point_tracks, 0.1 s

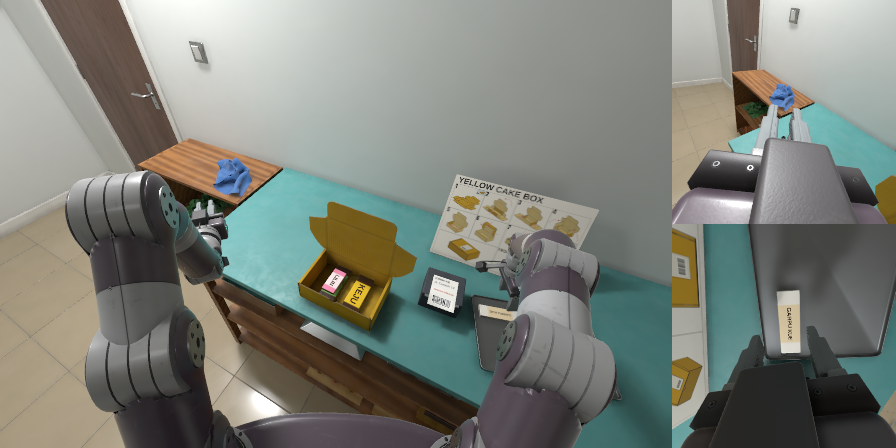R 509 215 832, 21 72 66, -10 69 -72, 60. L -344 -43 747, -32 -58 75, 95 -22 23, 19. Base. Camera 1626, 0 -72 -69
0: (516.2, 271.3, 0.753)
1: (503.1, 284.7, 0.861)
2: (512.2, 308.3, 0.804)
10: (203.9, 234.6, 0.657)
11: (212.7, 205.3, 0.751)
12: (197.3, 208.3, 0.742)
base: (0.000, 0.000, 0.000)

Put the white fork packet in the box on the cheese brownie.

0: (515.1, 276.3, 0.760)
1: (502.3, 288.9, 0.868)
2: (511.2, 312.6, 0.810)
10: (203.9, 234.6, 0.657)
11: (212.7, 205.2, 0.751)
12: (197.3, 208.3, 0.742)
